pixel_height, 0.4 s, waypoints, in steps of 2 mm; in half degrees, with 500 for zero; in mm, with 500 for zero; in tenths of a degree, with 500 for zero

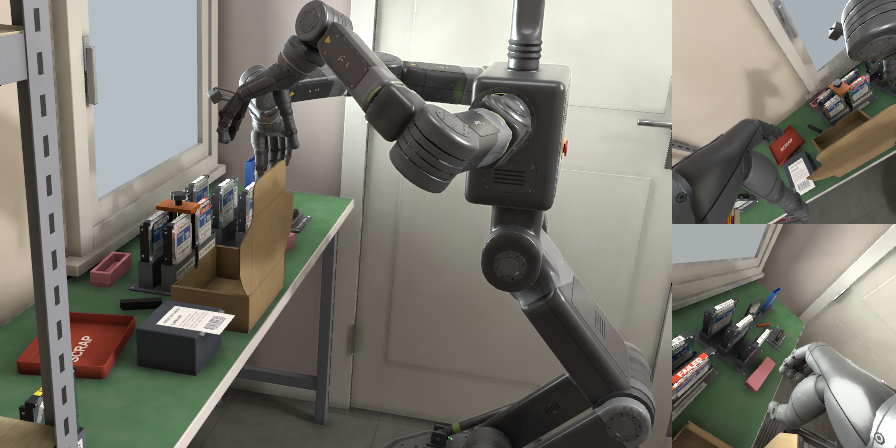R -134 459 1645, -1 100 0, 15 0 99, 44, tips 15 18 124, 21 76 125, 4 76 125, -12 77 122, -28 79 109. L -112 311 1310, -1 100 0, 97 1 -24, 96, tips 15 12 123, 21 -106 124, 4 -106 125, -13 -107 122, -28 -104 102. Base. Camera 1452, 2 33 94, 100 -5 0

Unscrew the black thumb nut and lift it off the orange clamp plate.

R259170495500501499501t500500500i500500500m500500500r500500500l500499500 L255140568500500499500 B589553506
